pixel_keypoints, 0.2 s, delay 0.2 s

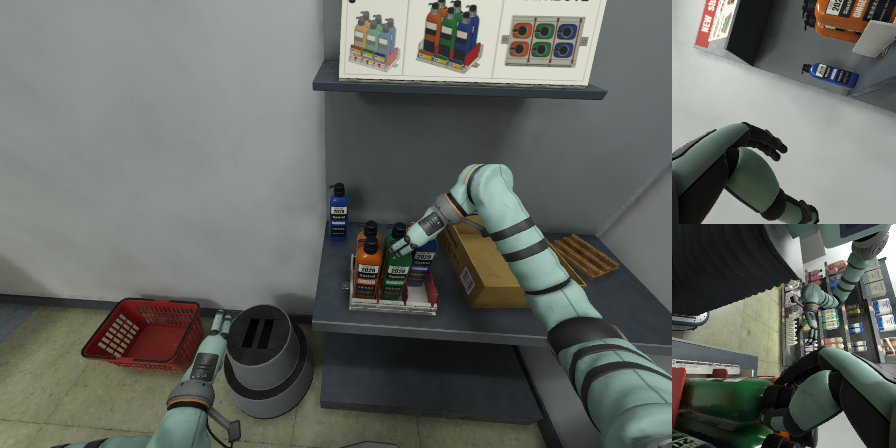R 149 53 575, -28 42 86, -80 40 -45, 26, tips 14 19 105, 18 58 105, 4 58 105. L -235 226 522, -30 3 95, -23 97 -10, 65, tips 12 0 104, 18 -78 105, 3 -78 105. Base. Head -11 38. Camera 1437, 1 -75 -67

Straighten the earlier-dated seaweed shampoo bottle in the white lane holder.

R600502496571531491561540503t500516496i499489497m500494498 L374709499378700499389631500t500500500i500500500m500500500 B500500500
